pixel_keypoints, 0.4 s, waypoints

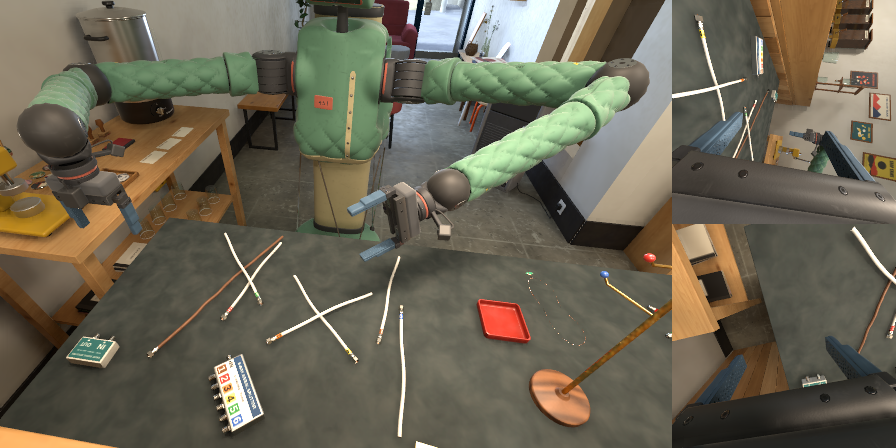R -479 1 669, -3 75 66, 99 11 -8, 110. L 49 20 621, -88 43 -19, -24 -76 -61, 110. Camera 1407, 3 -76 -65

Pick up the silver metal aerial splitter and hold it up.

R245427500245494500302504500 L576465533535454480528530493
